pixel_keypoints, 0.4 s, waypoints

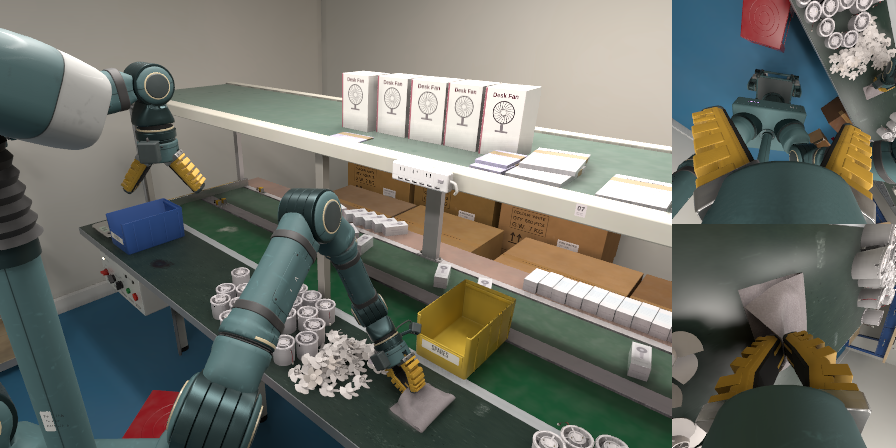R 173 366 1049, 49 86 -15, 51 -42 -75, 0. L -322 -62 881, 0 91 40, 100 -1 1, 87. Camera 796, 0 -91 -40

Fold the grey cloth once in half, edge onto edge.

R546671508569743508577740503 L320355500359449500301450500
